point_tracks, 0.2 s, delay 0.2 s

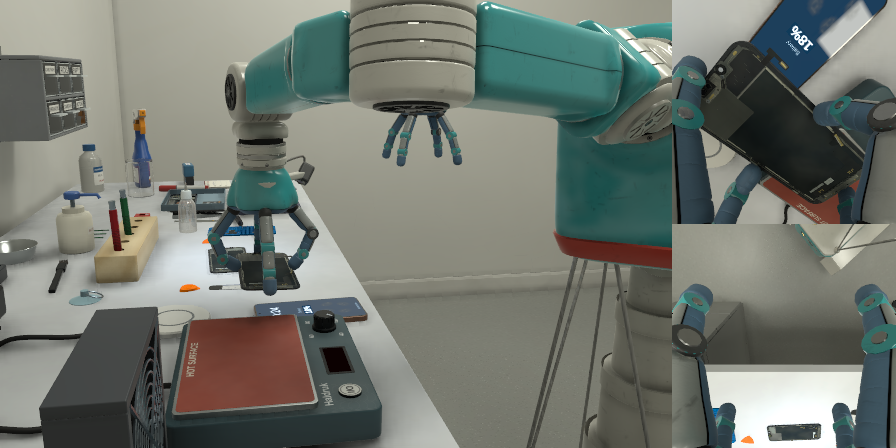R 156 -126 1100, 0 97 24, -58 19 -79, 126, tips 0 -73 123, 72 0 123, 0 72 123, -72 0 123. L -90 53 749, -1 97 25, 98 -4 19, 58, tips 0 36 117, 76 0 122, 0 -35 114, -80 0 120. Camera 319, 0 -97 -24
0: (422.2, 87.8, 1.071)
1: (437.5, 150.8, 1.158)
2: (400.1, 159.1, 1.042)
3: (0.000, -0.073, 0.123)
4: (0.072, 0.000, 0.123)
5: (0.000, 0.072, 0.123)
6: (-0.072, 0.000, 0.123)
10: (260.9, 170.7, 0.719)
11: (294.0, 263.9, 0.756)
12: (231.6, 267.3, 0.741)
13: (0.000, 0.036, 0.117)
14: (0.076, 0.000, 0.122)
15: (0.000, -0.035, 0.114)
16: (-0.080, 0.000, 0.120)

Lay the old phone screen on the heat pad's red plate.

0: (422.2, 87.9, 1.071)
1: (437.4, 150.8, 1.158)
2: (400.0, 159.1, 1.042)
10: (248.4, 186.5, 0.631)
11: (279.6, 292.0, 0.665)
12: (222.1, 295.0, 0.655)
13: (0.000, 0.021, 0.110)
15: (0.000, -0.017, 0.108)
16: (-0.076, 0.000, 0.122)
